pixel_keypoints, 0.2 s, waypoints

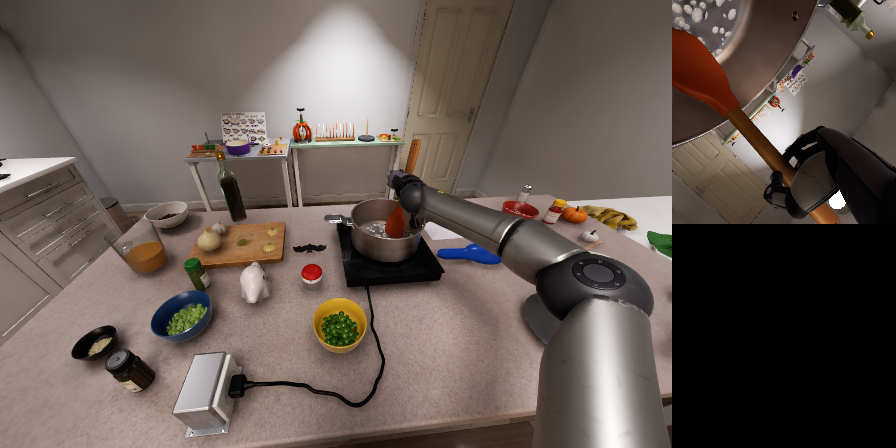R 216 -132 677, 65 -28 71, -75 -38 54, 7, tips 15 25 90, 15 52 91, 5 38 53, -8 37 47. Base. Head -6 35. Camera 1464, 0 -81 -58

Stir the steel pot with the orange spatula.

R547437534568429533563426526t503523486i505477483m500500500r500500500 B500500500
